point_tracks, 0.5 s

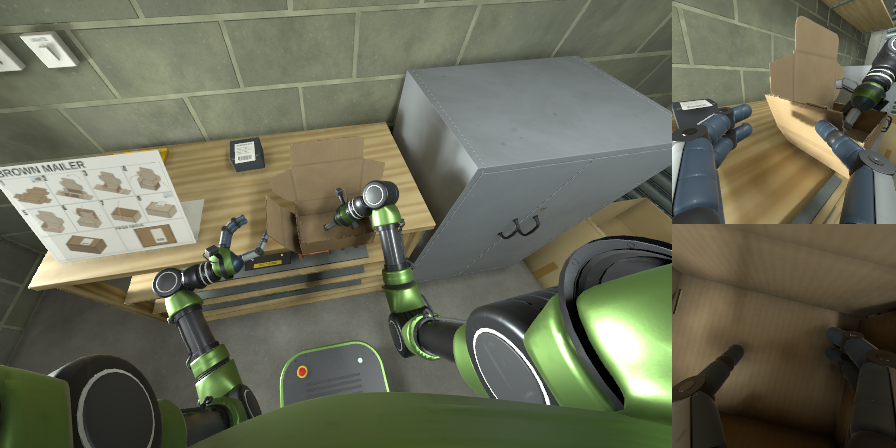R 17 -9 811, -17 17 97, 87 -43 23, 90, tips 0 -54 145, 12 53 147, -12 53 147. L -237 13 674, 51 -77 39, 86 46 -21, 70, tips 0 44 145, 12 -43 147, -12 -43 146. Base. Head -10 57. Camera 694, 0 -55 -84
0: (347.7, 213.3, 0.695)
1: (325.8, 227.4, 0.799)
2: (353.6, 213.8, 0.824)
3: (0.000, -0.054, 0.145)
4: (0.012, 0.053, 0.147)
5: (-0.012, 0.053, 0.147)
10: (223.4, 262.5, 0.628)
11: (264.9, 234.9, 0.664)
12: (240.3, 220.4, 0.684)
13: (0.000, 0.044, 0.145)
14: (0.012, -0.043, 0.147)
15: (-0.012, -0.043, 0.146)
base: (0.000, 0.000, 0.000)
head: (-0.171, 0.989)

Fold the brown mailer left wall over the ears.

0: (348.0, 215.0, 0.704)
1: (327.9, 228.2, 0.808)
2: (351.6, 216.8, 0.831)
3: (0.000, -0.050, 0.146)
5: (-0.012, 0.039, 0.148)
10: (247.1, 243.2, 0.611)
11: (291.4, 221.8, 0.653)
12: (270.0, 211.5, 0.698)
13: (0.000, 0.045, 0.146)
15: (-0.012, -0.042, 0.146)
